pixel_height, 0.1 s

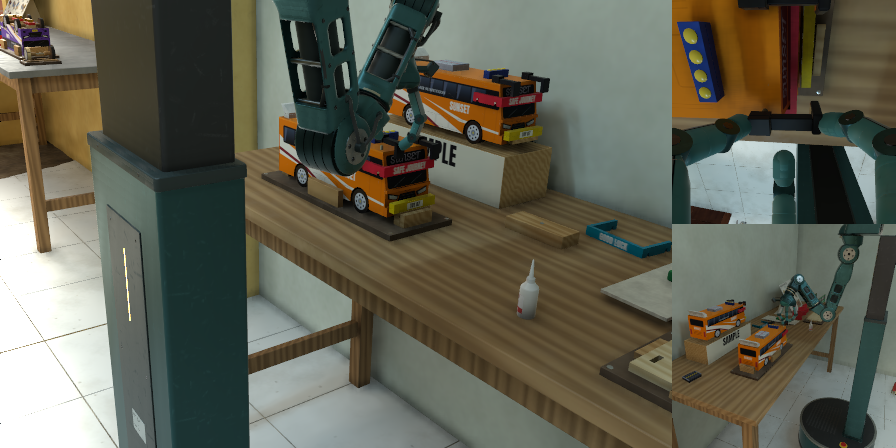R 89 302 1233, -11 99 2, 12 3 -99, 43, tips 0 -39 152, 36 21 152, -7 4 143. Base. Camera 481, 1 36 93, 100 -3 0

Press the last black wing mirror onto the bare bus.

R381136178500500500485t500526491i465483486m500500500 B500500500
